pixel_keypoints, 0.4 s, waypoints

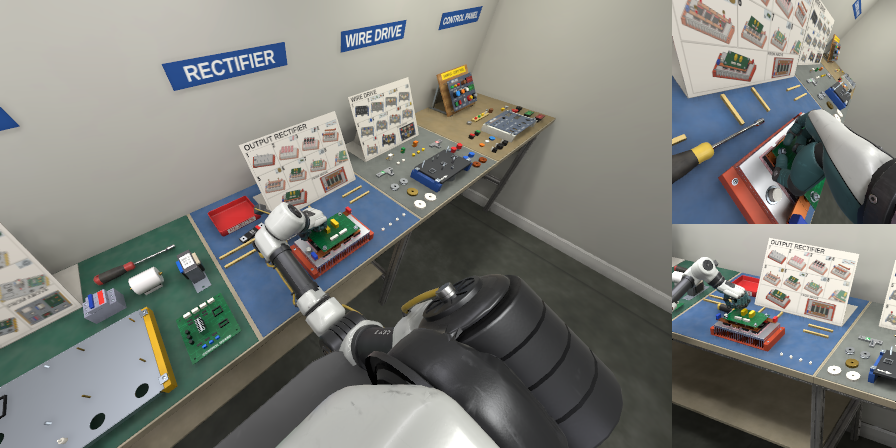R -83 29 802, 4 60 80, 44 -73 53, 7, tips 18 31 107, 18 63 108, 7 44 74, -10 40 66, -21 39 59. Base. Head -39 48. Camera 698, 0 -67 -75

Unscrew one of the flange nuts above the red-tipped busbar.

R469476500473514503476509497t500505500i501495500m500500500r500500498l500500500 B500500501
